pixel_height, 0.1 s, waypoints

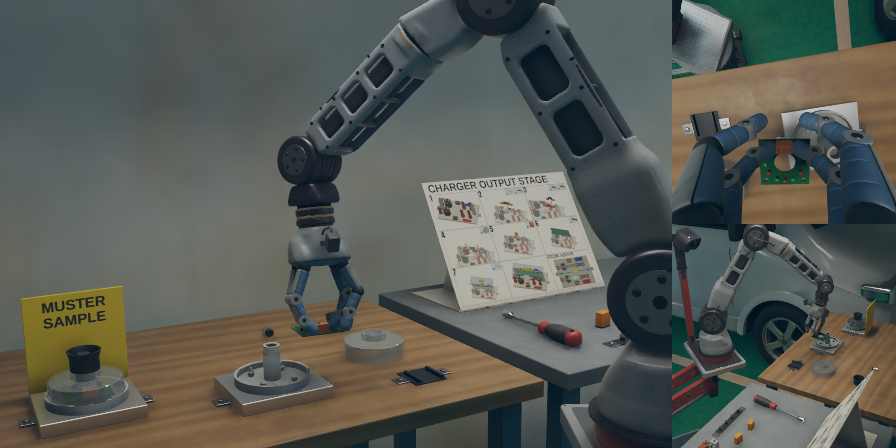R -24 339 1128, 7 98 -19, -94 1 -33, 35, tips 18 -25 146, 18 25 146, -18 16 146, -18 -16 146. Base. Camera 455, 0 16 99, 100 2 0

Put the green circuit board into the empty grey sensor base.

R297321123505489503501t500500500i500500500m500479490r500522490 B500500500
